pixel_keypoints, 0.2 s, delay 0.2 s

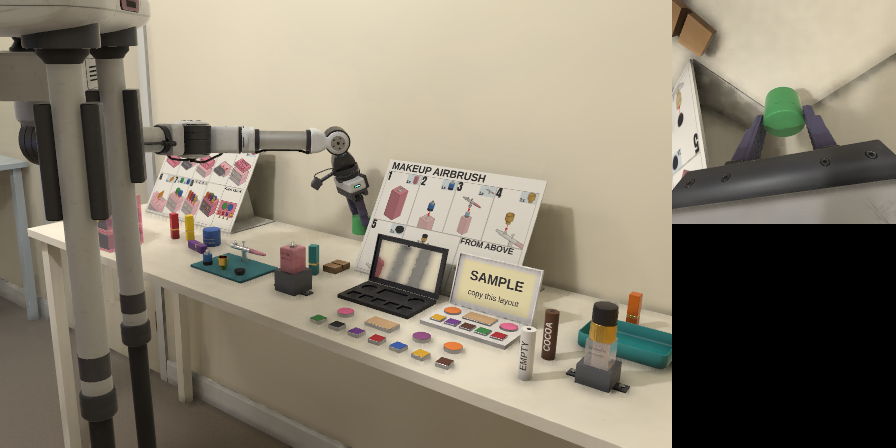R 67 -15 1799, 30 89 34, -34 -23 91, 49. Base. Camera 1364, 1 -96 -27

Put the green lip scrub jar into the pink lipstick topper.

R495398495512464500502458493 B500500500
